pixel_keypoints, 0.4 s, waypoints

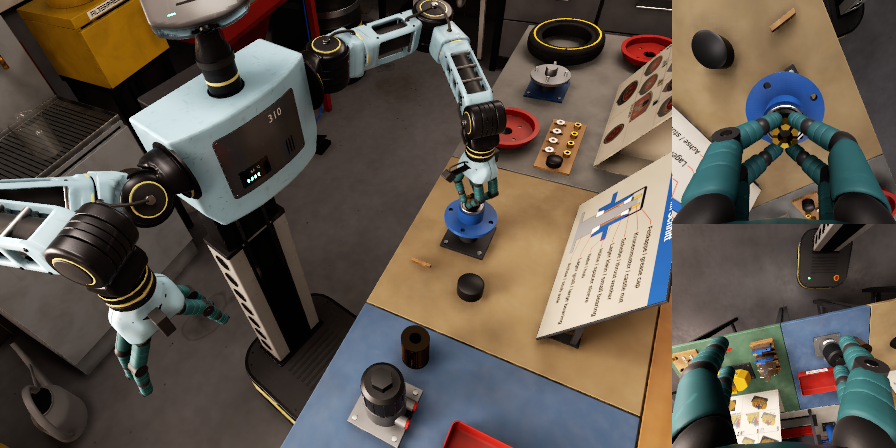R -220 165 639, 13 65 75, 66 -62 42, 112, tips 19 -66 131, 19 66 131, -19 66 131, -19 -66 131. L 320 -61 1069, 13 65 75, -45 -63 63, 5, tips 19 11 130, 19 -10 130, -19 -8 130, -19 9 131. Base. Camera 951, -13 -65 -75

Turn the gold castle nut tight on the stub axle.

R302608500 L641401500627460496644460503t500505501i500492501m500491501r500510501 B500500500
